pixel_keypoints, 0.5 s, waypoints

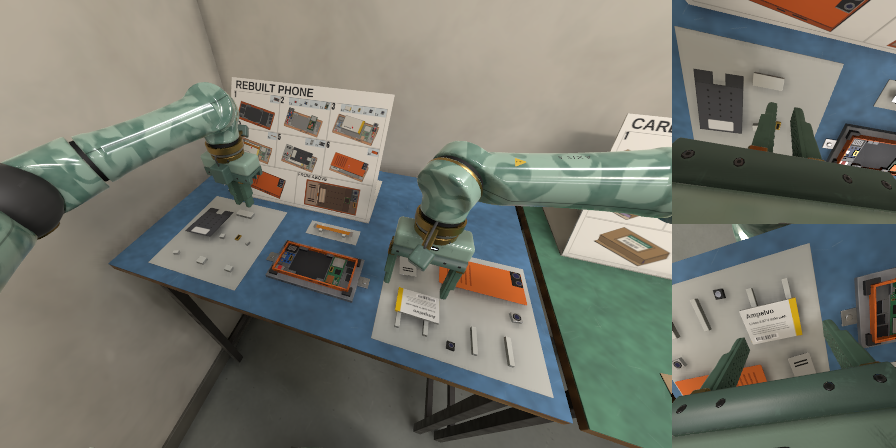R 144 106 444, -5 79 61, -94 -24 23, 88. L -220 -58 588, 0 70 71, 94 24 -23, 18. Base. Head 8 46. Camera 455, 0 -70 -72

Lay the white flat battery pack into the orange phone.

R606517503617606500556580501 L393395502415465502401460502 B500500500
